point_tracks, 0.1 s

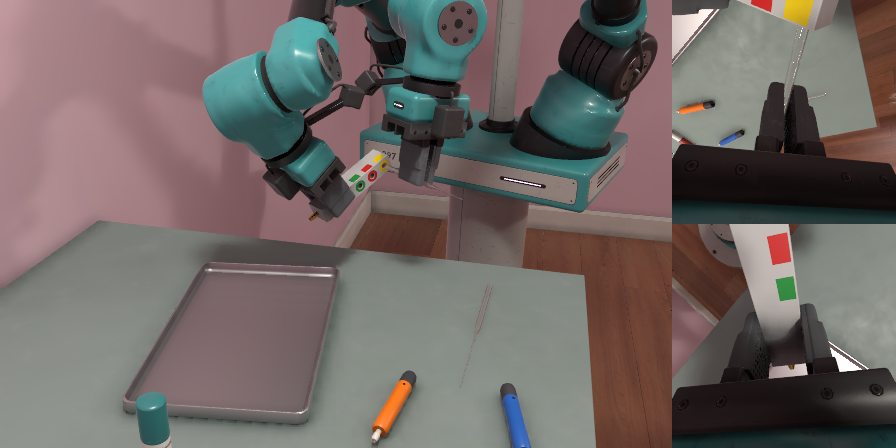R -6 -36 961, 50 57 65, 59 33 -74, 29. L 102 -65 929, -13 93 33, 80 -10 59, 6. Camera 476, -1 -91 -41
0: (279.6, 136.0, 0.883)
1: (319.4, 189.9, 0.979)
2: (341.6, 201.2, 0.942)
10: (432.1, 76.6, 0.889)
11: (422.9, 171.1, 0.937)
12: (408.0, 172.3, 0.922)

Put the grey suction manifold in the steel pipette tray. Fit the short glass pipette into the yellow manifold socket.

0: (279.6, 135.7, 0.882)
1: (325.8, 192.8, 0.968)
2: (335.0, 197.5, 0.953)
10: (429.5, 75.8, 0.893)
11: (418.9, 170.1, 0.939)
12: (407.2, 171.0, 0.927)
